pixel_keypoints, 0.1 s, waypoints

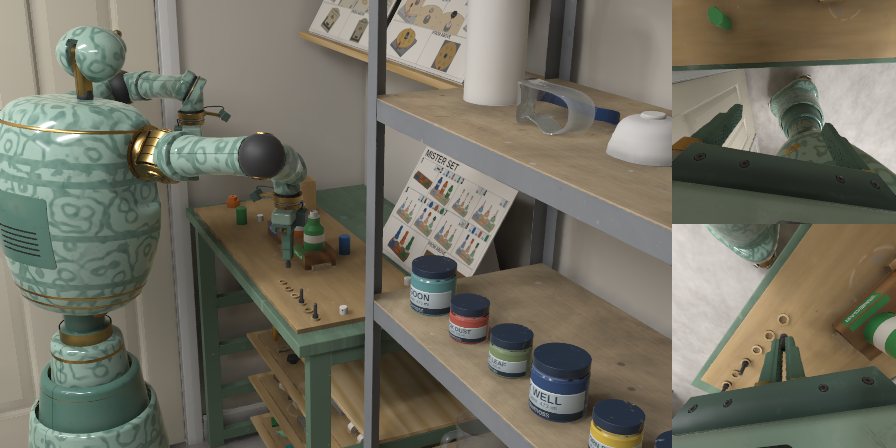R -113 70 2060, -1 93 36, 23 -35 91, 7. L -362 -141 2230, 0 94 35, 14 34 -93, 110. Base. Camera 873, 0 -94 -35

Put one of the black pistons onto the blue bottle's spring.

R452440527452512528454507525 L356348501359428500359406500
